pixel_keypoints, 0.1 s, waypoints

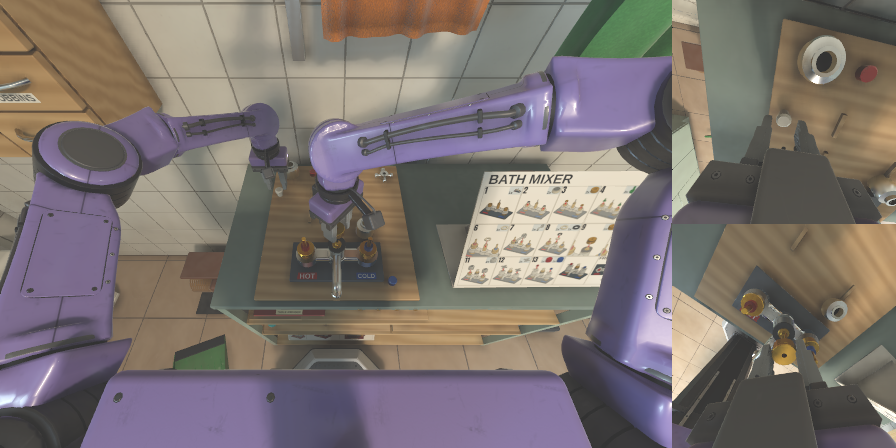R 2 9 524, 0 54 84, 64 -65 42, 33. L -177 -121 751, 0 54 84, 100 -1 0, 34. Base. Head 0 57. Camera 629, 0 -54 -84

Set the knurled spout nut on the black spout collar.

R500463546494523544506505532 L431391499452438499430439499 B500500499
